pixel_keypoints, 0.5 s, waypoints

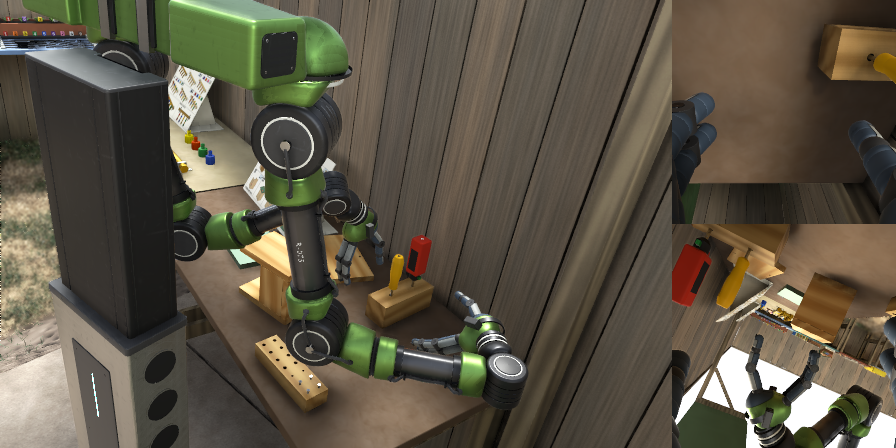R 227 210 1170, -52 -9 85, -66 68 -33, 126, tips 0 -75 145, 12 74 147, -12 74 146. L 63 103 1299, 7 86 51, 79 -35 50, 94, tips 0 55 150, 12 -56 151, -12 -56 151. Base. Camera 1781, 11 -87 -48

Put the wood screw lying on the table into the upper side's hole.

R644665500621608499584678501t500500500i500500500m500499500 L522497502547544507501579495t500515495i500487495m500487495 B500500500
